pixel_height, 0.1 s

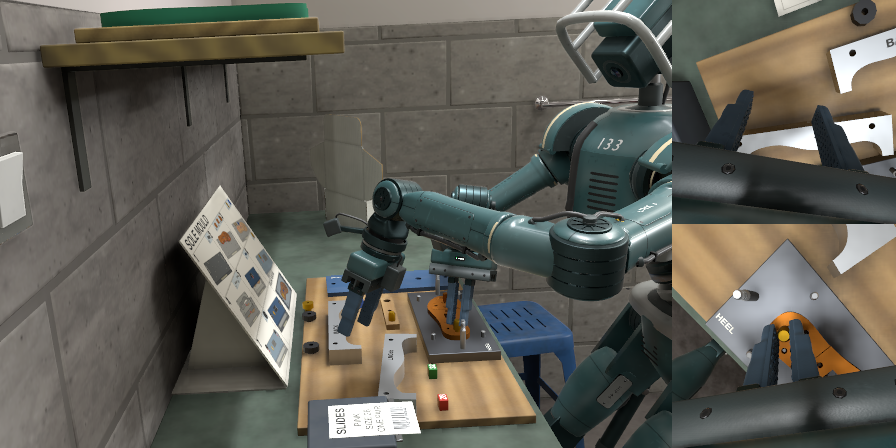R 194 481 1093, -16 94 -29, -88 0 48, 12. L 12 424 968, -34 94 2, 48 15 86, 57. Base. Camera 547, -1 26 97, 100 5 0

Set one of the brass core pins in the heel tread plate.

R456320062500500500496 B500500500
